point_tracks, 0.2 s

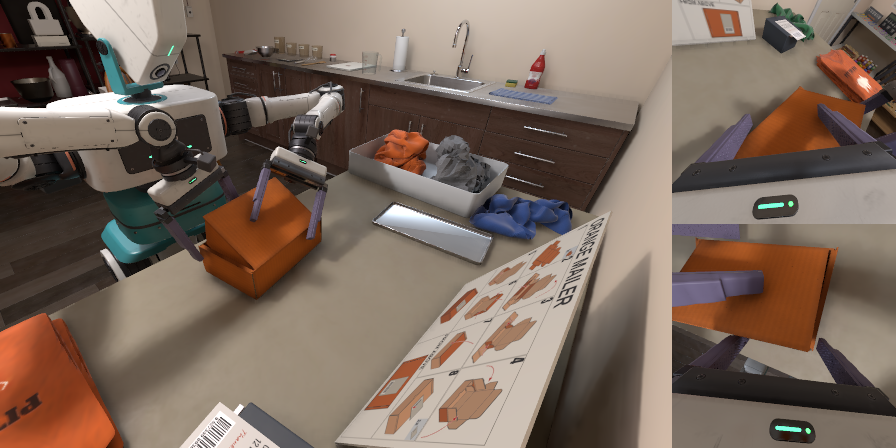R -260 21 689, 18 71 68, -51 66 -56, 126. L -115 3 679, -18 93 -32, -86 -31 -42, 123. Base. Camera 495, 2 -82 -57
0: (192.2, 190.3, 0.608)
1: (240.8, 211.7, 0.730)
2: (193.9, 255.8, 0.648)
10: (295.0, 176.2, 0.717)
11: (251.7, 213.9, 0.649)
12: (311.8, 233.6, 0.709)
base: (0.000, 0.000, 0.000)

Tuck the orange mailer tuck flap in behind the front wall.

0: (190.6, 189.2, 0.607)
1: (240.2, 210.6, 0.728)
2: (192.9, 254.8, 0.648)
10: (292.5, 178.8, 0.723)
11: (249.9, 218.0, 0.660)
12: (311.2, 235.0, 0.710)
